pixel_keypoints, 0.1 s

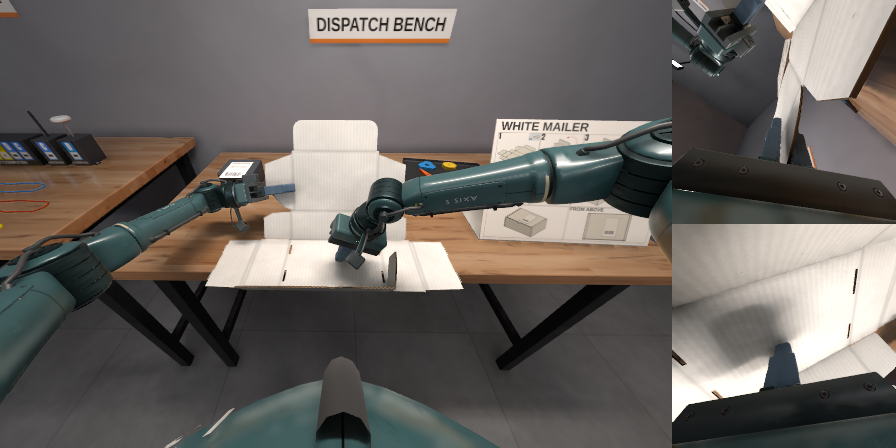R 11 76 536, -36 55 75, -93 -29 -23, 0. L -115 -92 572, 99 -12 1, -3 -18 98, 10. Base. Head 1 40. Camera 1200, 0 -77 -64

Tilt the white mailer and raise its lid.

R525513522507553519500549520 L404452474453446476450449462 B500500500 E500500
